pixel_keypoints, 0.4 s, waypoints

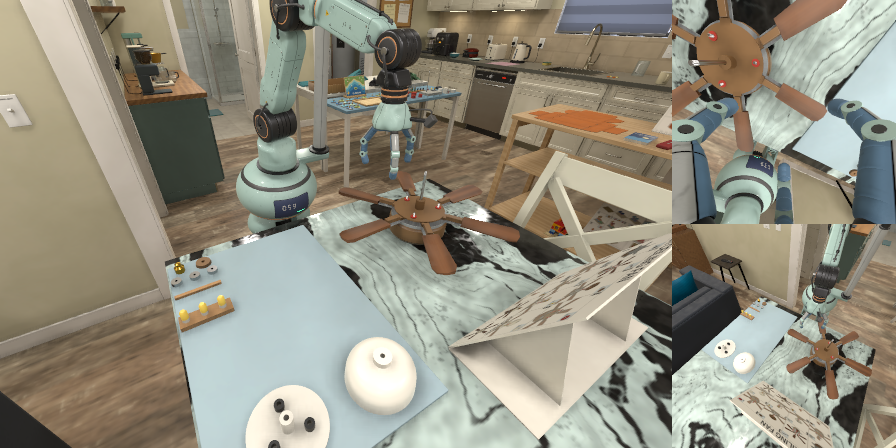R 134 -156 767, 2 82 57, -85 31 -42, 110, tips 0 -65 147, 54 31 147, -54 31 147. Base. Camera 574, 0 -82 -57

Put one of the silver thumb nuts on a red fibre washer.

R509327449523396453491411454t500512500i484491500m516490500 B500500500
